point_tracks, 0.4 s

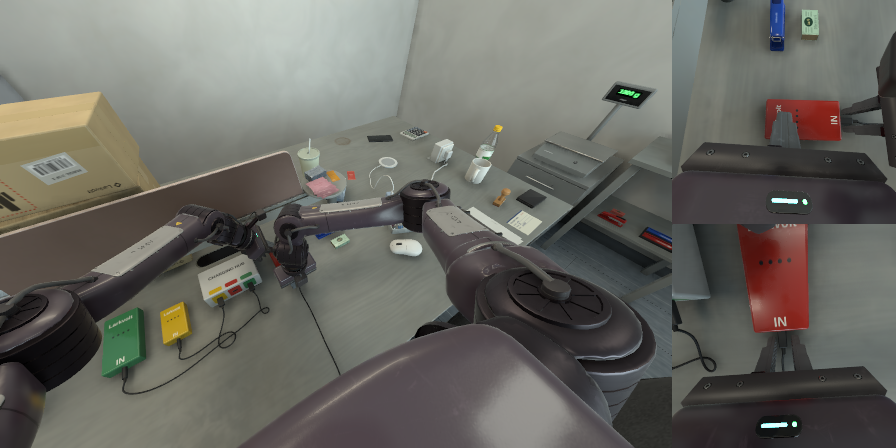R -122 184 710, -8 58 81, 84 -40 37, 21. L -195 83 741, 48 32 81, 50 66 -56, 0. Base. Camera 665, 0 -68 -74
0: (293.9, 264.9, 0.612)
1: (290.6, 284.3, 0.702)
2: (302.2, 277.9, 0.717)
10: (246.8, 238.4, 0.643)
11: (277.0, 250.2, 0.736)
12: (274.9, 245.8, 0.747)
base: (0.000, 0.000, 0.000)

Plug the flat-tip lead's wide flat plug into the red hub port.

0: (295.9, 259.2, 0.594)
1: (289.1, 283.1, 0.674)
2: (300.7, 276.3, 0.694)
10: (230.2, 247.6, 0.562)
11: (264.4, 264.5, 0.651)
12: (260.6, 255.6, 0.670)
